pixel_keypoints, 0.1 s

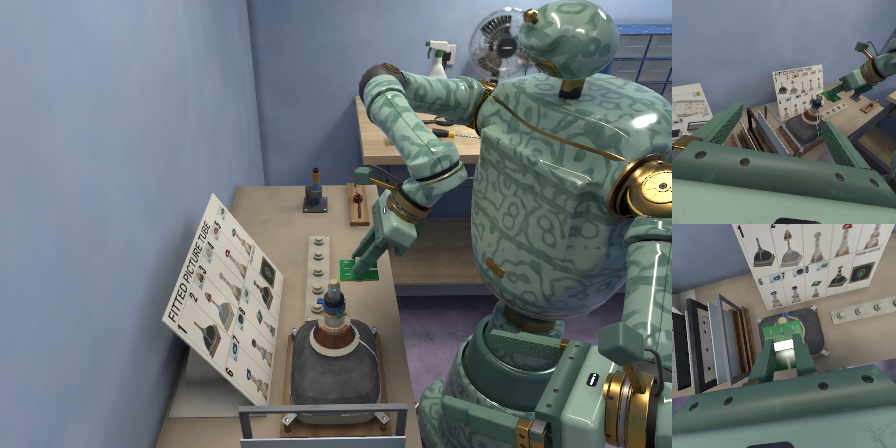R 42 64 832, -53 70 47, -1 -56 83, 25. L 151 155 505, -77 -5 64, 61 -38 70, 110. Base. Camera 1620, -1 -83 -56

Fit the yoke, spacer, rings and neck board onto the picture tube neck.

R546479501507559514506549489 L772770500 B500500500
